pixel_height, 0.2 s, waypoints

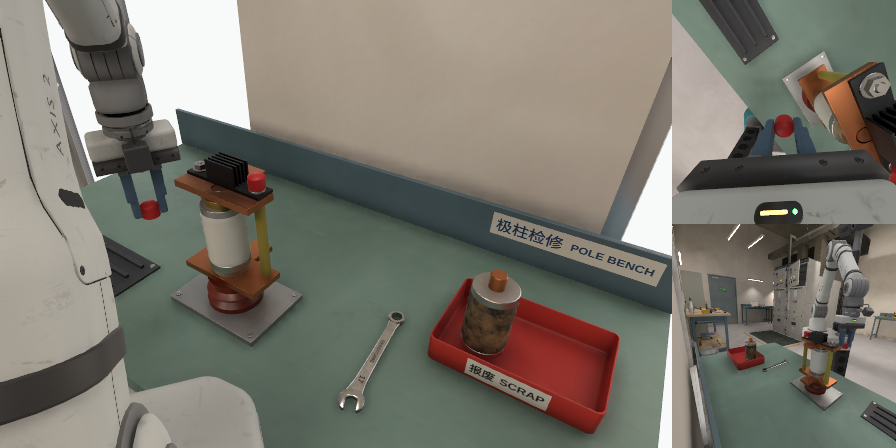R -279 366 585, 0 100 -1, 88 0 48, 26. Base. Camera 594, 0 56 83, 100 0 0

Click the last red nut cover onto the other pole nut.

R166172266500500500474
